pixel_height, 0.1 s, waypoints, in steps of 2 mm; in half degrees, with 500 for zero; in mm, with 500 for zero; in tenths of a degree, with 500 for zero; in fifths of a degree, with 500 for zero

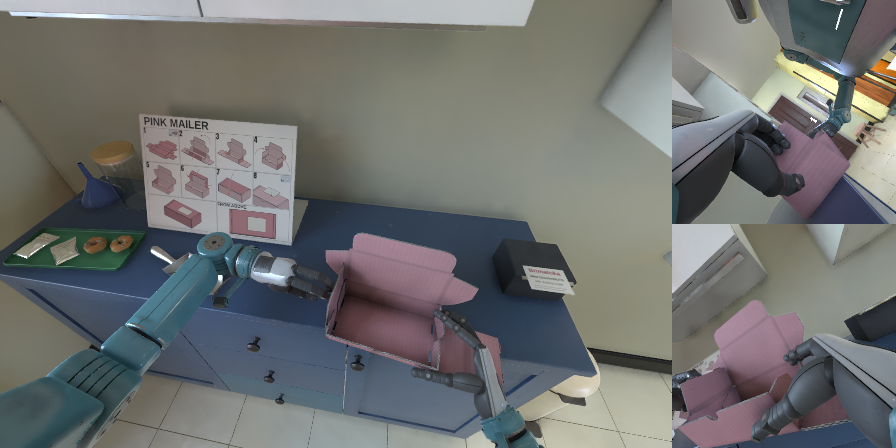R 172 515 220, -84 12 54, 47 -36 81, 96, tips 15 -9 124, 21 103 125, 6 105 125. L -34 482 301, 79 61 -11, -54 77 34, 42, tips 15 -18 124, 21 -75 126, 4 -76 125. Base. Head 10 44. Camera 1361, 0 69 72, 100 0 0

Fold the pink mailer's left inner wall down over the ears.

R424340421494520503500t500500500i500500500m494496501 L318294438500500501499t500500500i500500499m500500500 B500500500 E501501
